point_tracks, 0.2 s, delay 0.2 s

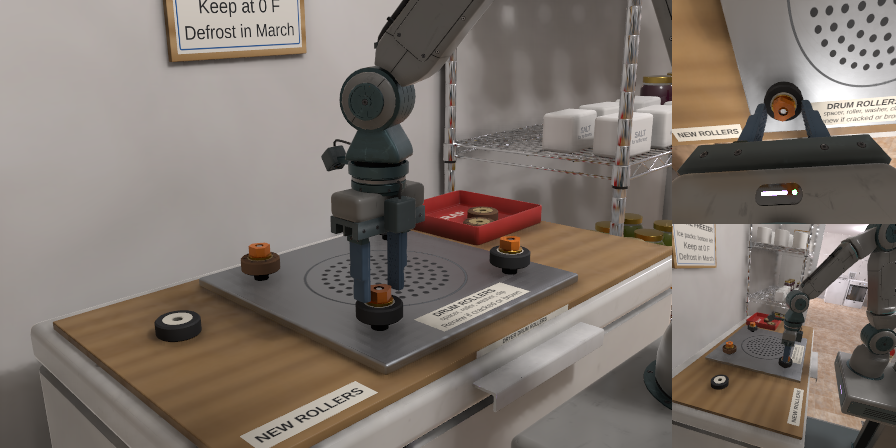R 52 74 828, 2 96 28, 75 -20 63, 46. Camera 381, -4 -96 -27
0: (377.6, 187.1, 0.794)
1: (358.2, 291.1, 0.807)
2: (397.3, 277.0, 0.849)

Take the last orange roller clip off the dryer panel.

0: (369.4, 176.0, 0.802)
1: (350.5, 279.1, 0.815)
2: (389.6, 265.7, 0.857)
